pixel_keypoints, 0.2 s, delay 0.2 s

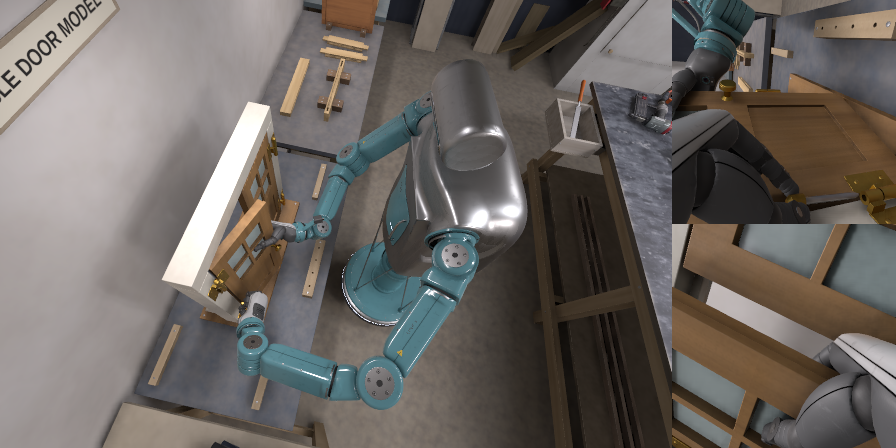R -223 60 822, -42 55 -73, -86 -50 12, 0, tips 14 40 124, 21 52 125, 2 51 125. L -264 231 864, -65 11 75, -36 83 -43, 1, tips 15 -35 124, 16 -58 126, 7 -45 64. Base. Camera 1098, 7 -44 -89

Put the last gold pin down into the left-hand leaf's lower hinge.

R442496498421534497415528497t507536480i497476487m503487492 L426623502405620503407614499t501493498i501507498m500500500 B500500500
